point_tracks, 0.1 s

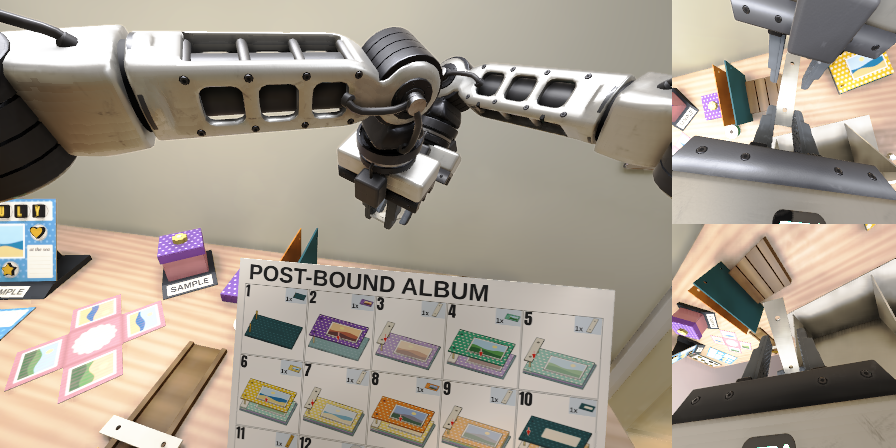R 97 -21 474, -39 88 28, 80 47 -37, 36. L 67 -14 418, 7 54 84, 80 47 -37, 23. Base. Camera 1274, 0 -87 -49
0: (426.2, 142.3, 0.440)
1: (378.1, 203.0, 0.484)
2: (407.3, 218.0, 0.464)
10: (386.4, 153.7, 0.318)
11: (392.2, 220.5, 0.410)
12: (367.4, 207.3, 0.426)
base: (0.000, 0.000, 0.000)

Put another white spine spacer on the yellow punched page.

0: (425.9, 142.2, 0.441)
1: (382.3, 205.2, 0.481)
2: (402.7, 215.6, 0.467)
10: (386.5, 153.7, 0.318)
11: (391.1, 219.9, 0.411)
12: (368.5, 207.9, 0.426)
